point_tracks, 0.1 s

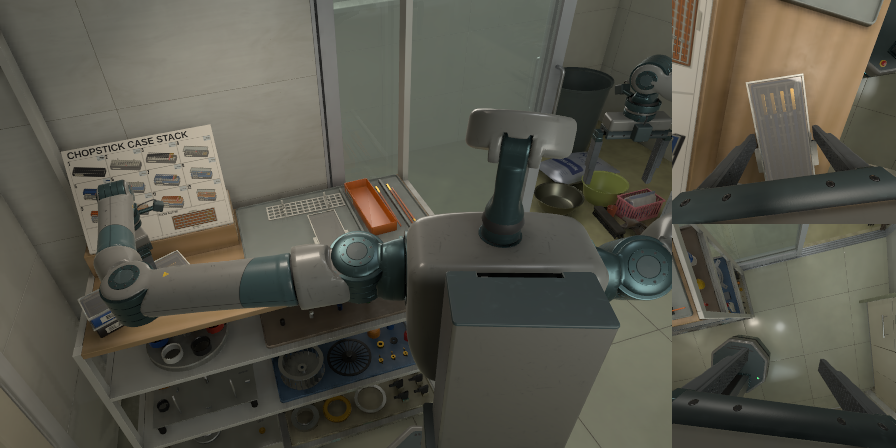R 694 -114 1163, 7 79 61, 99 0 -11, 128. L -510 137 1290, 7 78 62, 63 44 -64, 103. Base. Camera 951, -7 -79 -61
0: (631.2, 132.7, 1.090)
1: (584.4, 177.1, 1.171)
2: (647.8, 176.2, 1.155)
10: (133.9, 239.8, 1.216)
11: (157.5, 284.9, 1.251)
12: (140.4, 262.1, 1.329)
base: (0.000, 0.000, 0.000)

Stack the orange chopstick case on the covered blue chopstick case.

0: (631.1, 132.8, 1.090)
1: (584.3, 177.1, 1.172)
2: (647.7, 176.3, 1.155)
10: (133.4, 238.4, 1.213)
11: (157.5, 284.3, 1.246)
12: (139.6, 260.4, 1.328)
